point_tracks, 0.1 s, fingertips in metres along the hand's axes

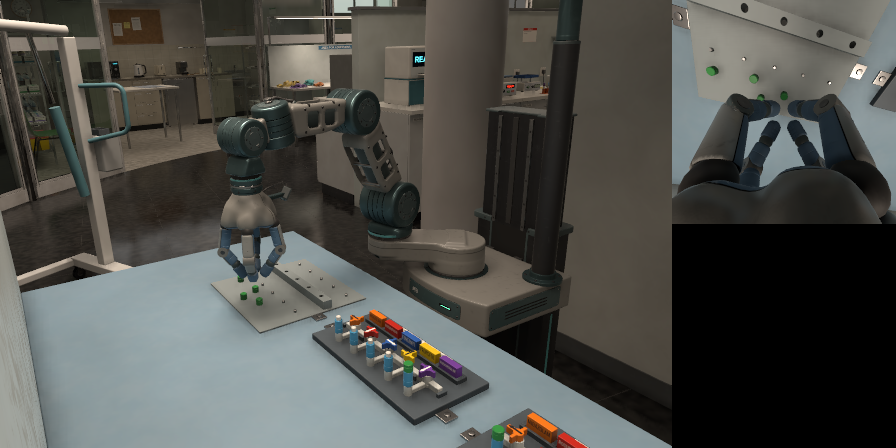R -162 89 1054, 3 95 32, 4 32 -95, 22, tips 0 -20 157, 20 0 157, 0 20 158, -20 0 157. Base. Camera 502, -3 -95 -32
0: (247.9, 210.1, 1.016)
1: (254.0, 264.1, 1.074)
2: (251.8, 272.4, 1.034)
3 thumb: (0.000, -0.020, 0.157)
4 index: (0.020, 0.000, 0.157)
5 middle: (0.000, 0.020, 0.158)
6 ring: (-0.020, 0.000, 0.157)
base: (0.000, 0.000, 0.000)

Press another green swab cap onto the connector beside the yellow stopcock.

0: (251.4, 222.7, 1.028)
1: (257.4, 275.3, 1.086)
2: (255.3, 284.2, 1.046)
3 thumb: (0.000, -0.021, 0.158)
4 index: (0.021, 0.000, 0.158)
5 middle: (0.000, 0.021, 0.158)
